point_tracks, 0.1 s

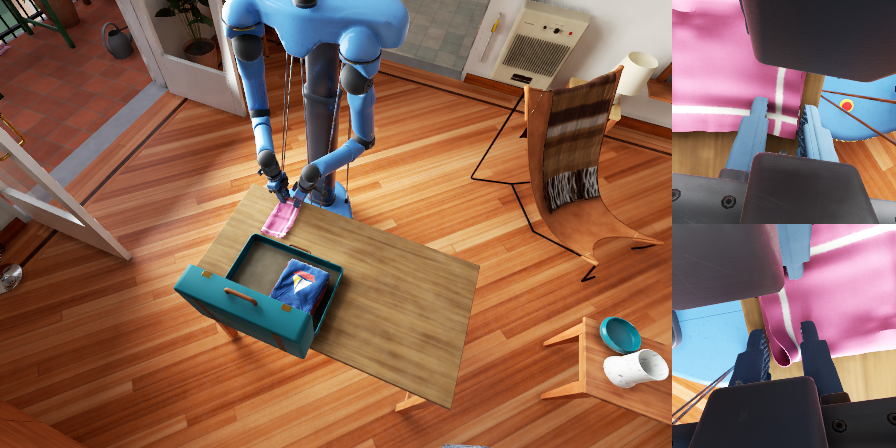R -232 -118 1583, 22 65 72, -38 74 -55, 28. L -171 -98 1573, -32 46 83, 38 -73 56, 28. Base. Camera 1310, 4 -53 -85
0: (274.8, 177.3, 1.496)
1: (286.4, 193.3, 1.596)
2: (281.5, 200.8, 1.570)
10: (303.6, 186.7, 1.474)
11: (299.4, 197.7, 1.586)
12: (294.8, 205.1, 1.560)
base: (0.000, 0.000, 0.000)

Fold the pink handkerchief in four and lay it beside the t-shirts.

0: (274.8, 177.8, 1.497)
1: (286.0, 194.3, 1.596)
2: (281.6, 201.0, 1.572)
10: (303.4, 187.3, 1.474)
11: (299.1, 198.4, 1.585)
12: (294.8, 205.3, 1.561)
